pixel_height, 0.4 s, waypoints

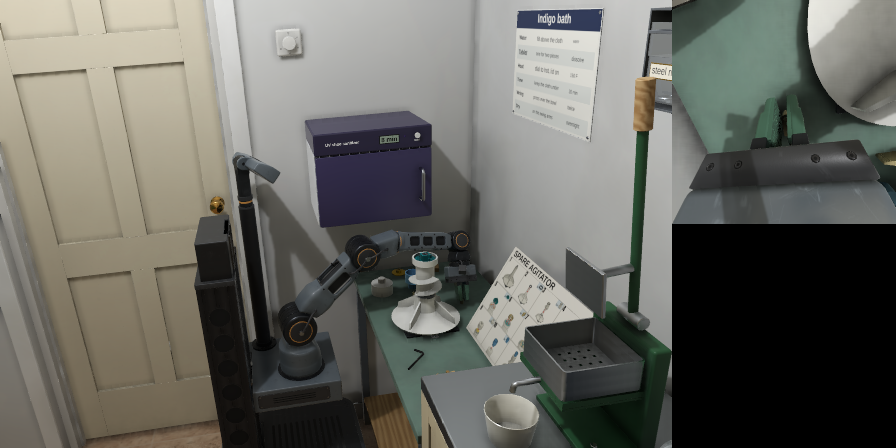R 368 927 1654, 3 91 -42, -100 0 -9, 11. Base. Camera 963, -2 36 93, 100 6 0

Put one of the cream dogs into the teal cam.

R464280145500493500496
